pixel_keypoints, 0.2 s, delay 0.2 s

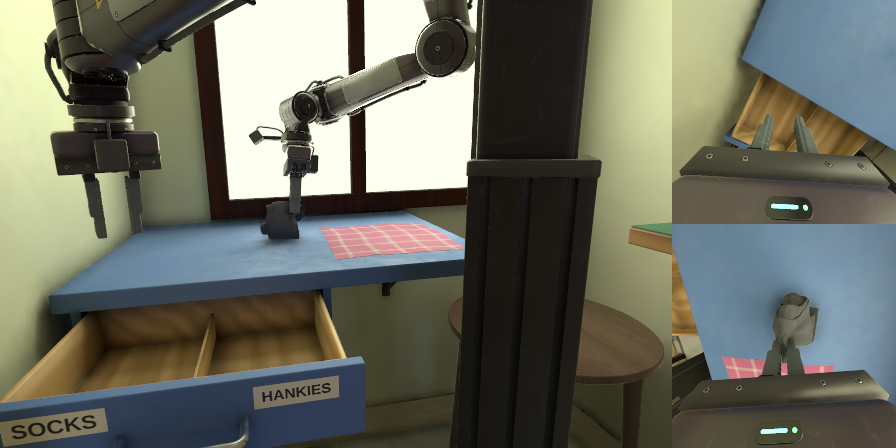R -88 -34 817, -4 100 -3, -21 2 98, 7. L -286 2 508, -2 96 28, 81 -15 57, 30. Base. Camera 941, -3 -98 -21

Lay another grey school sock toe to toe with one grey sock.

R454399544458477528454481531 L270361498304497498262505498 B500500500
